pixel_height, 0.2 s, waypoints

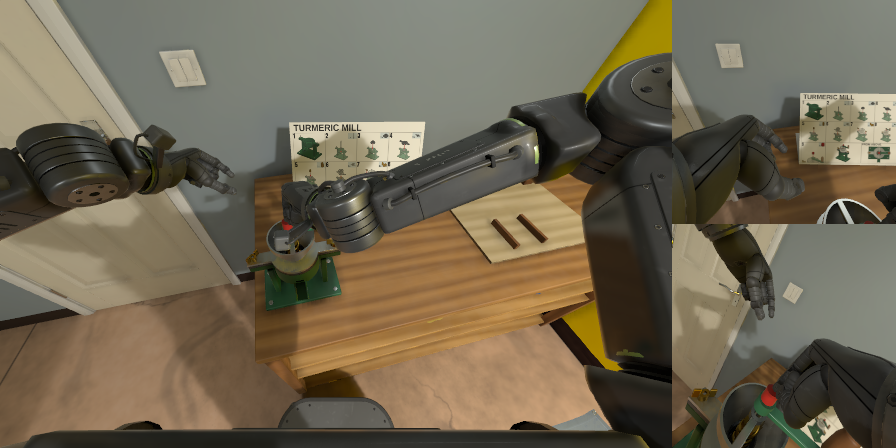R -93 329 304, -36 91 20, -39 -34 86, 0, tips 18 37 68, 15 38 104, 5 37 62, -8 34 56, -19 33 50. L -201 277 349, 61 76 22, 34 0 -94, 24, tips 13 -14 105, 12 -64 106, 5 -36 62, -8 -34 55, -18 -34 49. Base. Head 0 49. Camera 599, 0 75 66, 100 0 0

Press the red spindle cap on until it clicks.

R287222255498500499501t500500500i500499499m500500500r500500500l500500501 L228180321500500500500t500500500i500500500m500500500r500500500l500500500 B500500500 E500500
